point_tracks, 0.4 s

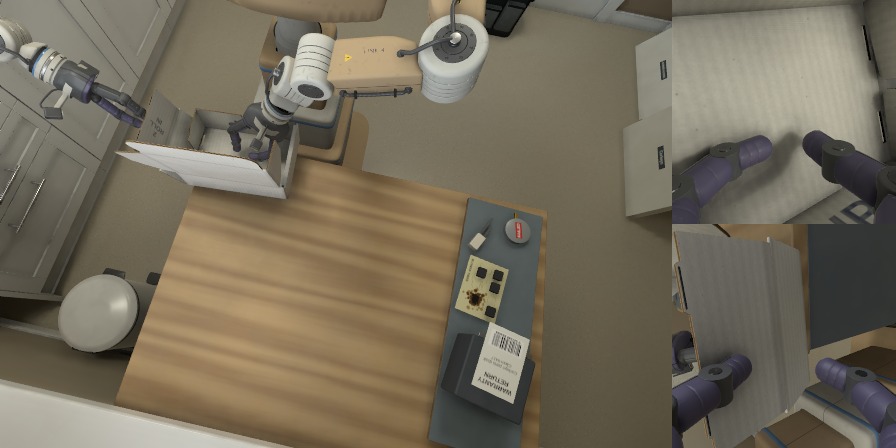R -395 -212 696, 73 43 53, -59 1 81, 40, tips 0 -29 146, 0 28 147. L -202 -163 764, -57 35 74, -80 -45 -40, 18, tips 0 20 146, 0 -15 144. Base. Camera 1547, 5 -28 -96
0: (76.8, 81.5, 0.633)
1: (145.0, 115.8, 0.672)
2: (141.1, 123.3, 0.721)
3: (0.000, -0.029, 0.146)
4: (0.000, 0.028, 0.147)
10: (267.7, 119.7, 0.675)
11: (237.6, 146.0, 0.757)
12: (253.1, 155.1, 0.772)
13: (0.000, 0.020, 0.146)
14: (0.000, -0.015, 0.144)
base: (0.000, 0.000, 0.000)

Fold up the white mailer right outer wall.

0: (91.3, 83.6, 0.620)
1: (161.9, 115.8, 0.665)
2: (152.0, 129.9, 0.707)
3: (0.000, -0.030, 0.146)
10: (269.4, 123.4, 0.687)
11: (231.4, 143.8, 0.761)
12: (262.4, 162.1, 0.792)
14: (0.000, -0.055, 0.150)
